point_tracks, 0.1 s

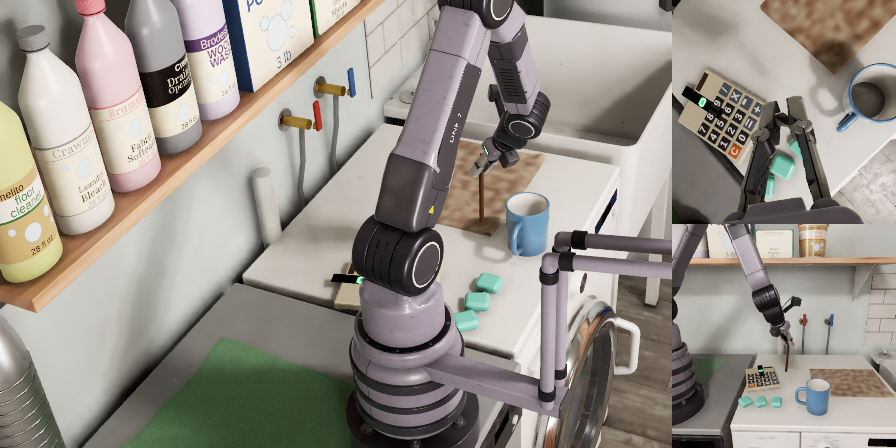R 248 -95 1737, -23 37 90, 88 -30 35, 7. Camera 1182, -11 -81 -58
0: (506.7, 136.2, 1.629)
1: (473.1, 169.9, 1.732)
2: (486.2, 165.4, 1.742)

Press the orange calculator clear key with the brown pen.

0: (518.6, 128.1, 1.636)
1: (491.7, 157.4, 1.747)
2: (502.2, 154.7, 1.751)
